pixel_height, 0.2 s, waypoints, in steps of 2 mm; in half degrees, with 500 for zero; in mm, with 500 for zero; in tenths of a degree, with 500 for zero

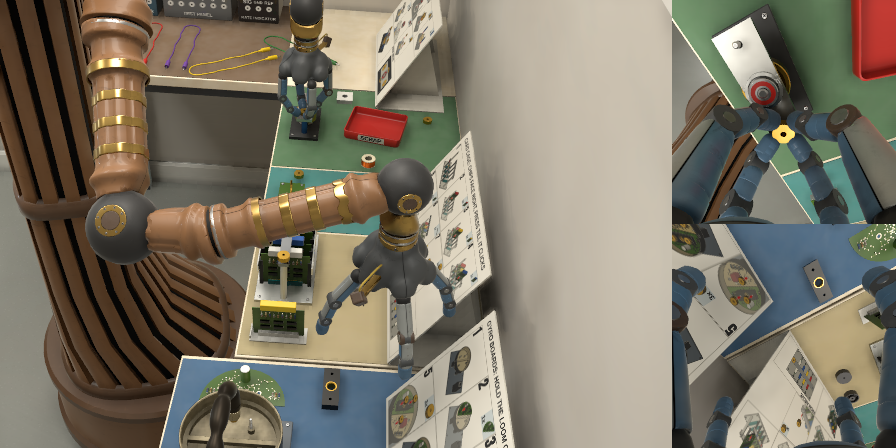R 129 960 832, 0 100 0, -21 0 98, 195, tips 0 -110 179, 109 0 179, 0 109 179, -109 0 179. L -30 1091 1637, 0 100 0, 96 0 29, 18, tips 0 18 178, 19 1 178, 1 -20 178, -19 0 178. Base. Camera 1973, 3 67 74, 100 -5 0

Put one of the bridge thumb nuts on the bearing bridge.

L304109442500550501485t500492495i489499494m500511494r509500496 B500500500
